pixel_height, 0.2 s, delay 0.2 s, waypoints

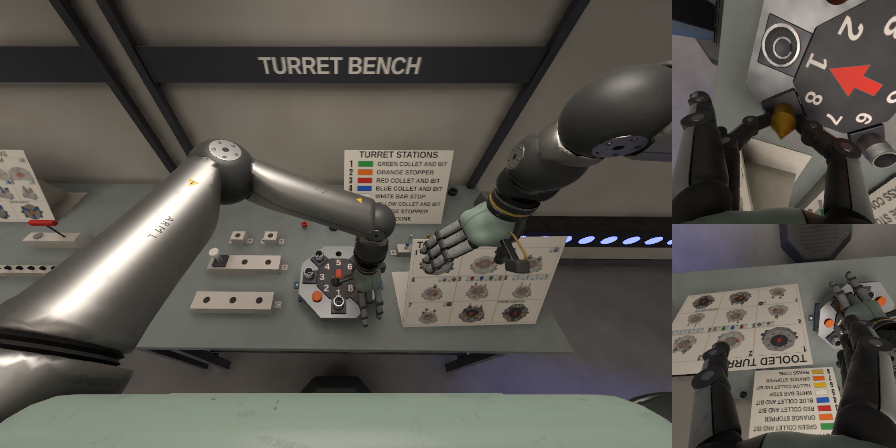R 262 398 240, 0 100 0, -100 0 0, 126, tips 0 -75 145, 23 74 147, 0 74 147, -23 74 147. L 77 649 273, -1 100 -5, -28 5 96, 20, tips 0 19 144, 23 -87 142, 0 -19 146, -23 -78 145. Base. Head 0 50. Camera 752, 0 77 64, 100 0 0

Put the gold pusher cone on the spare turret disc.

R463257354500500500500i500500500m500500500r500500500 L361292097500500500486t500470483i500498499m500547468r500499500 B501501500 E500500
